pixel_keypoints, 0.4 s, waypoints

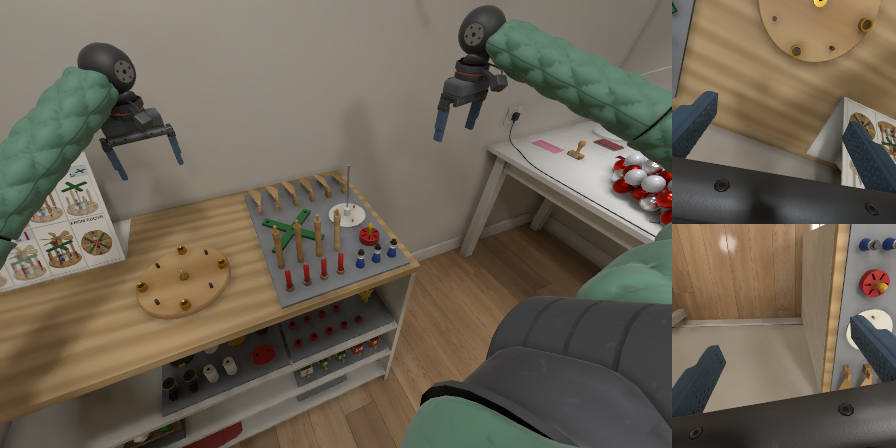R 296 -235 750, 0 75 66, -82 38 -43, 110. L -431 -135 706, 0 75 66, -82 38 -43, 110. Base. Head -35 41. Camera 644, 0 -75 -66

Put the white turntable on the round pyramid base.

R631281501633349501599368501 L294337500286425501345401500 B480416504
